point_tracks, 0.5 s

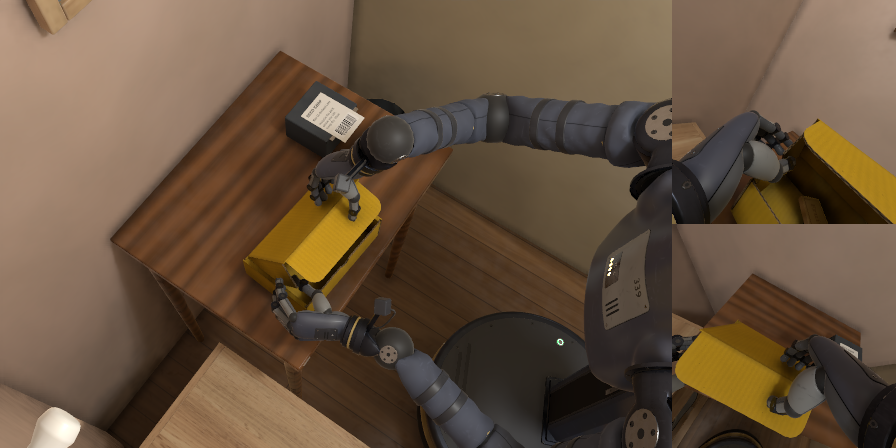R -1 -32 1199, 4 68 73, -80 -42 44, 58, tips 15 10 124, 21 83 125, 4 83 126, -12 84 122, -27 86 110. L -86 111 1207, -49 -65 58, 87 -31 39, 11, tips 16 -33 124, 23 -62 127, 4 -58 124, -12 -55 121, -28 -55 110. Base. Camera 1264, 3 -42 -91
0: (331.7, 155.1, 1.111)
1: (351.9, 214.0, 1.182)
2: (317.9, 196.5, 1.216)
3: (0.015, 0.010, 0.124)
4: (0.021, 0.083, 0.125)
5: (0.004, 0.083, 0.126)
6: (-0.012, 0.084, 0.122)
7: (-0.027, 0.086, 0.110)
10: (318.8, 332.5, 1.137)
11: (295.4, 280.6, 1.213)
12: (279.9, 286.4, 1.201)
13: (0.016, -0.033, 0.124)
14: (0.023, -0.062, 0.127)
15: (0.004, -0.058, 0.124)
16: (-0.012, -0.055, 0.121)
17: (-0.028, -0.055, 0.110)
base: (0.000, 0.000, 0.000)

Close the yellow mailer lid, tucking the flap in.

0: (342.4, 163.9, 1.112)
1: (349.2, 216.5, 1.197)
2: (324.7, 201.5, 1.215)
3: (0.016, 0.031, 0.122)
4: (0.021, 0.073, 0.124)
5: (0.004, 0.077, 0.125)
6: (-0.012, 0.081, 0.122)
7: (-0.027, 0.082, 0.110)
10: (328.3, 363.0, 1.103)
11: (308.1, 306.0, 1.181)
12: (287.7, 313.2, 1.166)
13: (0.016, -0.031, 0.124)
14: (0.021, -0.065, 0.126)
15: (0.005, -0.064, 0.125)
16: (-0.012, -0.061, 0.122)
17: (-0.028, -0.063, 0.110)
